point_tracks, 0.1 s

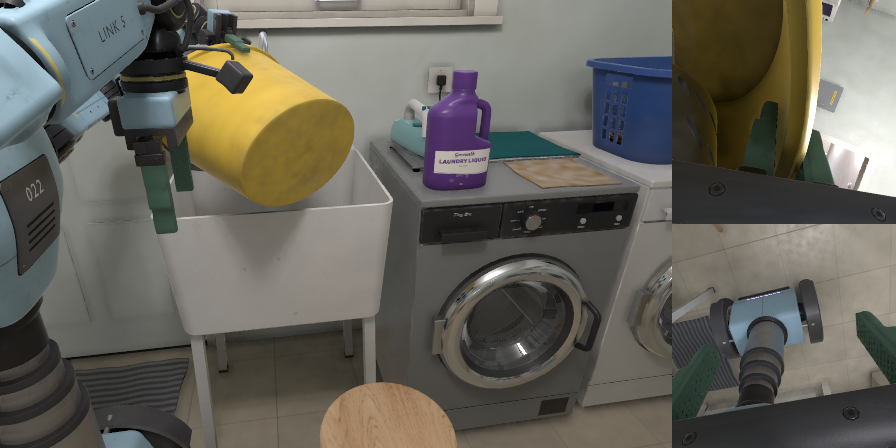R -181 -28 502, 1 90 43, 15 42 -89, 110. L -194 -354 927, 61 55 -56, 21 -80 -56, 12. Camera 1264, -1 -90 -43
0: (155.1, 88.5, 0.450)
1: (183.4, 179.0, 0.560)
2: (163.6, 222.5, 0.444)
10: (215.3, 35.0, 0.994)
11: (242.6, 45.3, 0.918)
12: (241.2, 61.0, 0.936)

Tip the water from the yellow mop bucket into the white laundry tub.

0: (153.7, 88.4, 0.449)
1: (182.4, 179.1, 0.559)
2: (162.3, 222.6, 0.443)
10: (211.2, 41.2, 1.013)
11: (237.4, 48.2, 0.933)
12: (237.1, 58.2, 0.943)
